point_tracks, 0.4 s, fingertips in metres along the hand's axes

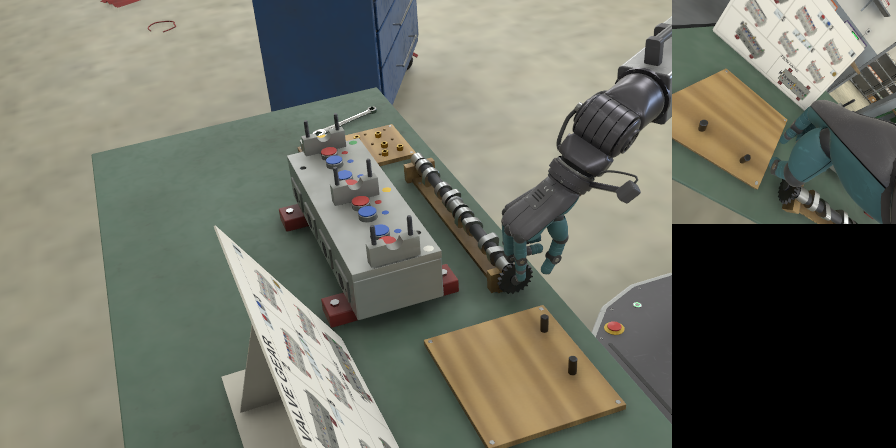R 286 66 1231, 11 82 57, -95 25 -18, 10, tips 15 27 122, 15 68 123, 6 36 87, -9 31 78, -19 32 71. Base. Camera 850, -12 -83 -55
0: (534.4, 199.9, 1.163)
1: (541.5, 266.2, 1.234)
2: (522.9, 271.5, 1.228)
3 thumb: (0.015, 0.027, 0.122)
4 index: (0.015, 0.068, 0.123)
5 middle: (0.006, 0.036, 0.087)
6 ring: (-0.009, 0.031, 0.078)
7 little: (-0.019, 0.032, 0.071)
base: (0.000, 0.000, 0.000)

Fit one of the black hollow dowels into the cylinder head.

0: (547.4, 225.2, 1.164)
1: (554.3, 290.6, 1.233)
2: (535.6, 296.1, 1.228)
5 middle: (0.006, 0.037, 0.087)
7 little: (-0.018, 0.032, 0.071)
